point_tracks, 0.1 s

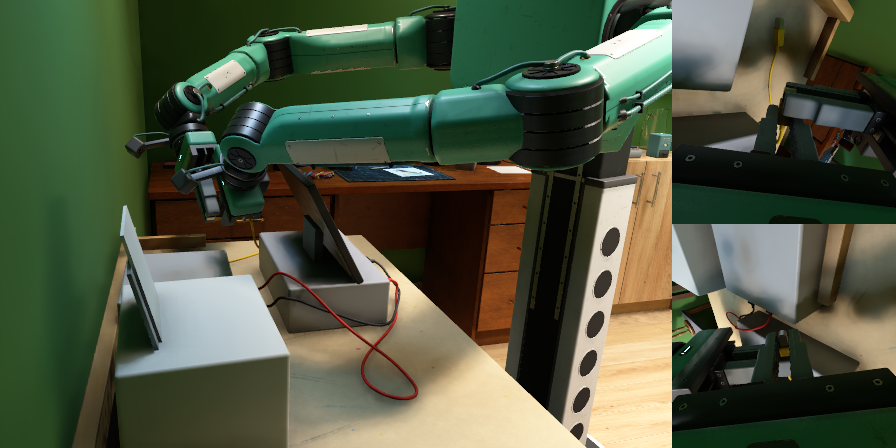R -203 -20 901, 33 87 -35, -40 47 79, 12. L -179 -18 909, -33 47 82, -33 -87 37, 14. Camera 372, 4 -96 -28
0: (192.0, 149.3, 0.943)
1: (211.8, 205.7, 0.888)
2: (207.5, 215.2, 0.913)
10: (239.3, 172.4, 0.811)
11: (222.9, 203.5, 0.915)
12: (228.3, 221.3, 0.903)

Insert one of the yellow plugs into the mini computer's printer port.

0: (192.0, 149.9, 0.944)
1: (213.0, 203.8, 0.883)
2: (206.5, 218.1, 0.921)
10: (239.3, 172.2, 0.810)
11: (223.9, 206.8, 0.912)
12: (227.1, 217.4, 0.905)
